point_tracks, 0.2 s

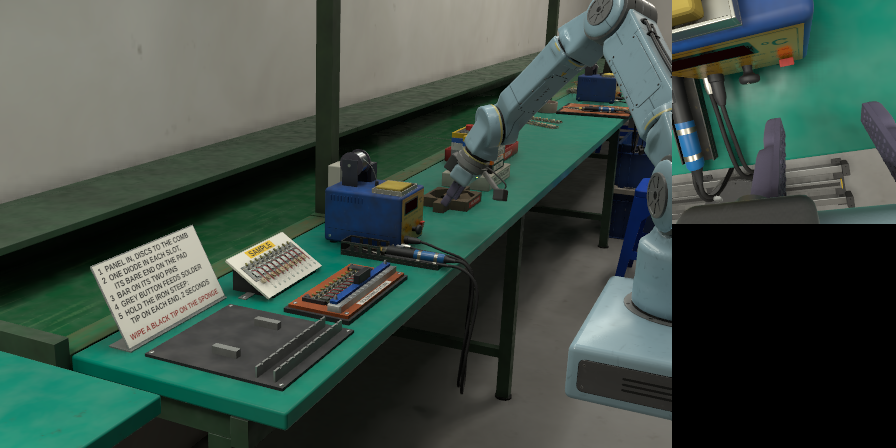R 237 -52 1789, -45 77 46, 45 -25 86, 53. Base. Camera 546, 1 -96 -28
0: (476.6, 153.1, 1.734)
1: (440.8, 202.5, 1.757)
2: (452.2, 194.7, 1.820)
base: (0.000, 0.000, 0.000)

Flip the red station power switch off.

0: (478.9, 147.5, 1.727)
1: (441.5, 198.2, 1.742)
2: (455.7, 188.8, 1.821)
